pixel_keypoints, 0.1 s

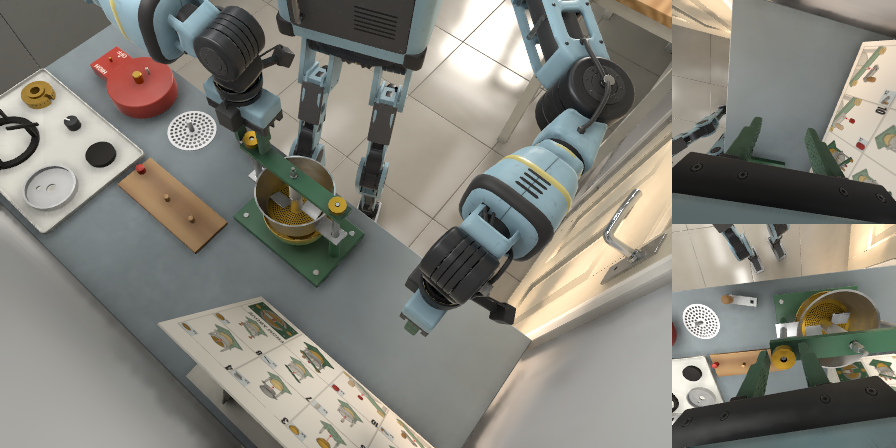R -142 -144 799, -2 43 90, 84 50 -22, 40. L 141 139 748, -2 43 90, -65 68 -34, 60. Base. Camera 884, 3 -43 -90

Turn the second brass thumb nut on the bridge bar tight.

R405300500399369493433376507 L604594500
